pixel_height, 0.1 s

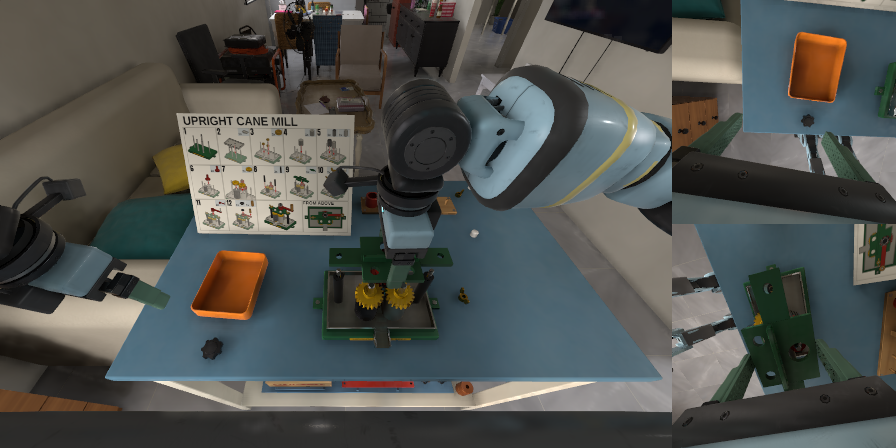R 86 317 219, 3 100 1, 1 -1 100, 84. L -311 326 158, 2 99 16, 98 1 -18, 110. Base. Head 0 48. Camera 511, 0 74 67, 100 0 0

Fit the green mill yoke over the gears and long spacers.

R389255190500500500490 L121292185 B500500500
